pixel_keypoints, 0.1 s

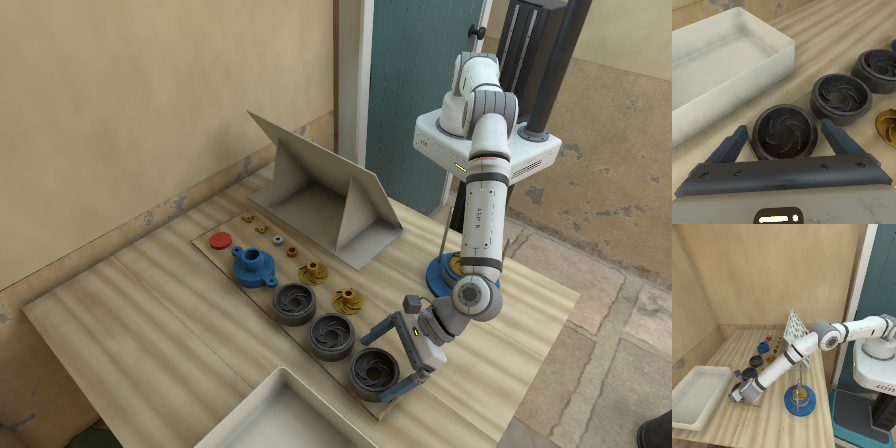R 77 264 788, -73 62 30, -25 -65 72, 106. Base. Camera 778, 0 -74 -67

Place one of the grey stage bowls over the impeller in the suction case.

R589665514550764514529675512
